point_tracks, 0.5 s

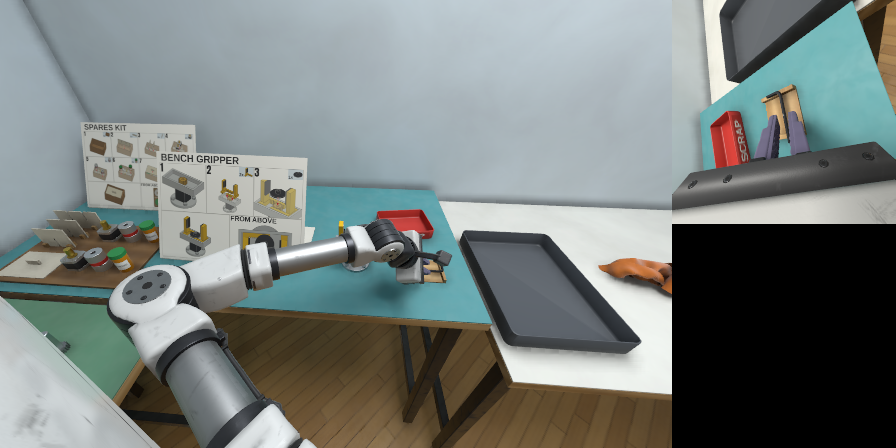R 221 107 648, 60 34 72, -7 92 -37, 14. Base. Camera 1389, 0 -79 -61
0: (404.0, 253.8, 0.562)
1: (423.2, 259.4, 0.655)
2: (424.0, 272.7, 0.642)
base: (0.000, 0.000, 0.000)

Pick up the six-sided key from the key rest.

0: (401.9, 256.1, 0.581)
1: (420.7, 261.0, 0.675)
2: (421.5, 273.9, 0.662)
